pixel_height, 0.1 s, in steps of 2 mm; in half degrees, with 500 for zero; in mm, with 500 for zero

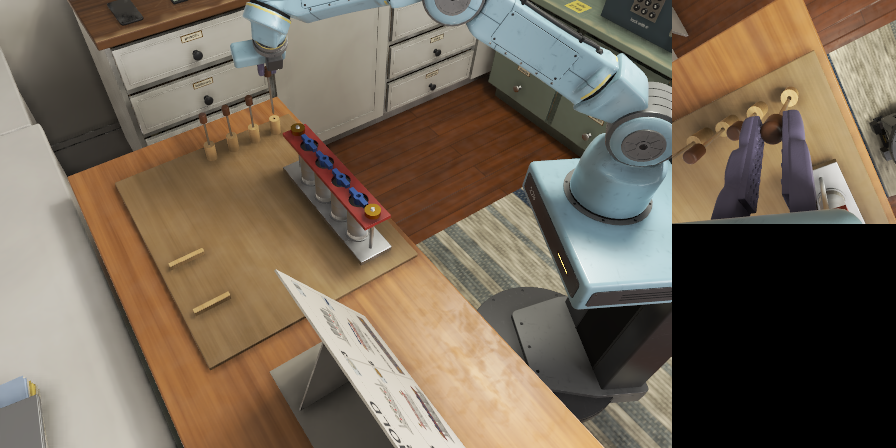R -153 659 997, -13 90 41, 95 0 30, 14. Camera 1703, -1 76 65, 100 2 0

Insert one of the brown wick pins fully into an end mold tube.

R269048547500501500495
